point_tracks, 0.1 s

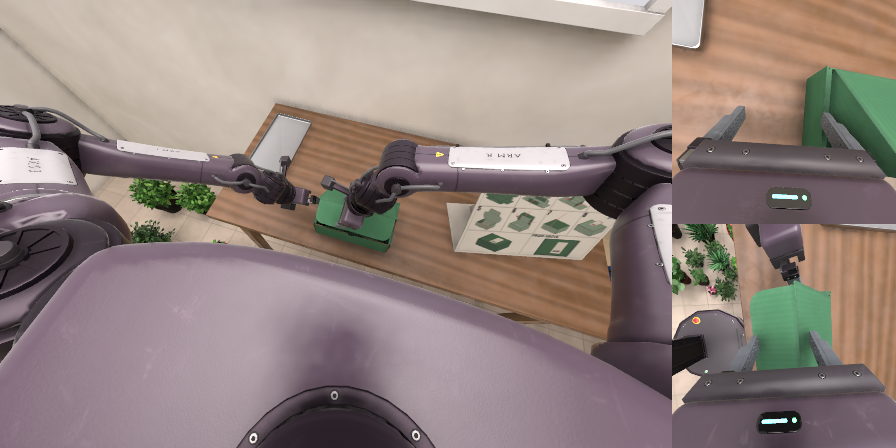R 22 -36 633, -27 11 96, 29 -94 19, 72. L -109 -86 761, 29 2 96, 94 20 -29, 110. Base. Camera 1557, 0 -41 -91
0: (358.2, 201.6, 0.518)
1: (337.9, 225.5, 0.624)
2: (347.3, 195.5, 0.642)
10: (285.3, 192.3, 0.646)
11: (320.6, 201.0, 0.742)
12: (286.3, 194.7, 0.779)
base: (0.000, 0.000, 0.000)

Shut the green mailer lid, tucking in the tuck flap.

0: (357.9, 203.4, 0.537)
1: (338.6, 225.8, 0.644)
2: (347.6, 196.5, 0.660)
10: (286.1, 193.3, 0.650)
11: (320.4, 202.1, 0.749)
12: (285.9, 195.3, 0.783)
